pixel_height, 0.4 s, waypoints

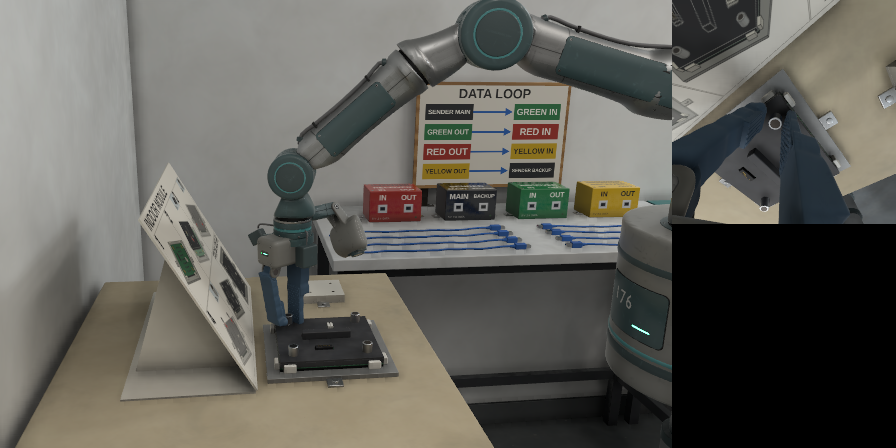R -67 460 1072, 0 100 0, 71 0 70, 24. Base. Camera 498, 0 27 96, 100 -2 0

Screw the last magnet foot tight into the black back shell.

R289315037500443500488 B500499500
